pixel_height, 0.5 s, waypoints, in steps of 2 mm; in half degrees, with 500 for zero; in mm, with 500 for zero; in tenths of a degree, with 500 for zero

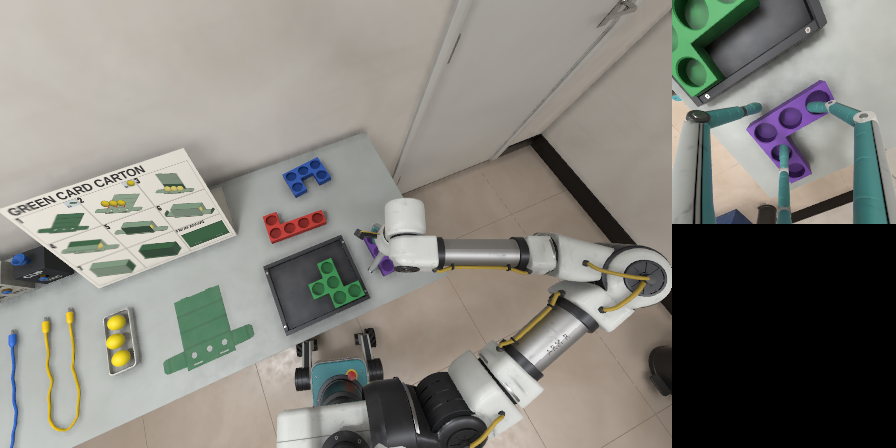R 134 795 204, 0 100 1, 60 0 80, 78, tips 0 -44 199, 40 23 199, -40 23 199. Base. Camera 1639, 0 93 36, 100 0 0

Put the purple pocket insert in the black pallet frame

R381254422500500500470t500541488i449470481m551470481 B500500500
